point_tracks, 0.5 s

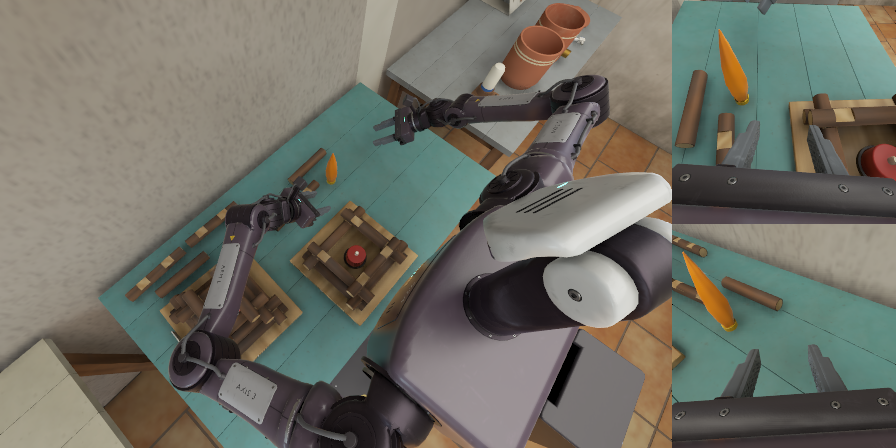R 139 -299 1053, -83 17 54, 7 -92 39, 52. L -48 -64 919, 55 -20 81, 65 71 -26, 52. Base. Camera 964, 5 -39 -92
0: (410.6, 122.0, 0.989)
1: (376.2, 142.9, 1.039)
2: (376.7, 125.6, 1.068)
10: (291.6, 207.5, 0.821)
11: (326.5, 209.7, 0.909)
12: (310.8, 192.6, 0.928)
base: (0.000, 0.000, 0.000)

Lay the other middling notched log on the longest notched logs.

0: (410.4, 122.1, 0.989)
1: (376.1, 143.0, 1.039)
2: (376.5, 125.7, 1.068)
10: (291.4, 207.6, 0.821)
11: (326.3, 209.7, 0.909)
12: (310.7, 192.5, 0.928)
base: (0.069, -0.041, 0.201)
